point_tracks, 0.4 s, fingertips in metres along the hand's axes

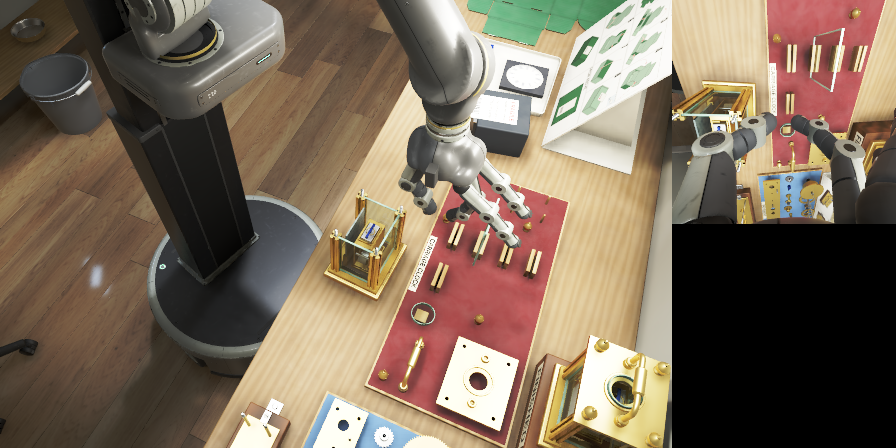R 174 -27 868, 11 60 79, 88 30 -36, 16, tips 0 -21 176, 30 124 157, 0 19 178, -30 124 157. Base. Camera 885, -1 -56 -83
0: (444.3, 155.7, 0.773)
1: (430.1, 203.6, 0.874)
2: (451.2, 210.0, 0.861)
3 thumb: (0.000, -0.021, 0.176)
4 index: (0.030, 0.124, 0.157)
5 middle: (0.000, 0.019, 0.178)
6 ring: (-0.030, 0.124, 0.157)
base: (0.000, 0.000, 0.000)

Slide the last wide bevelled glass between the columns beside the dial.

0: (495.9, 151.5, 0.793)
1: (476.6, 198.7, 0.895)
2: (498.0, 204.3, 0.882)
4 index: (0.030, 0.124, 0.158)
